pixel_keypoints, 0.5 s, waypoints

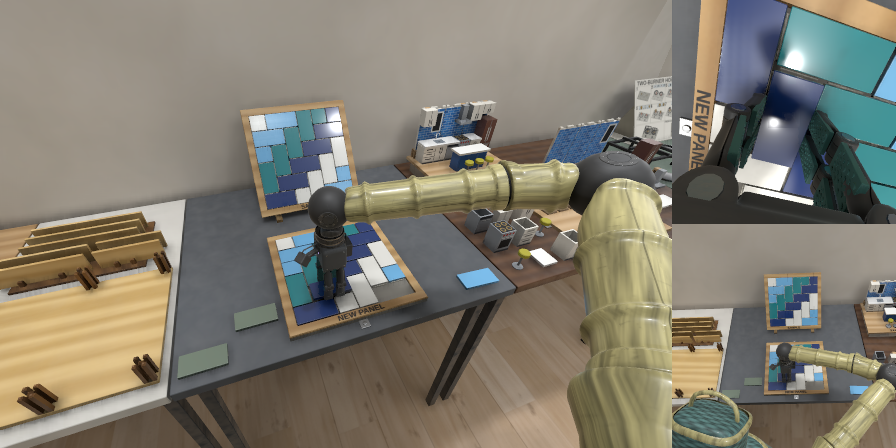R -14 147 754, 0 78 63, -31 -60 74, 47. Base. Camera 631, 0 -78 -63

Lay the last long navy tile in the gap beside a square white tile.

R493536505499606497489571512 B500500500
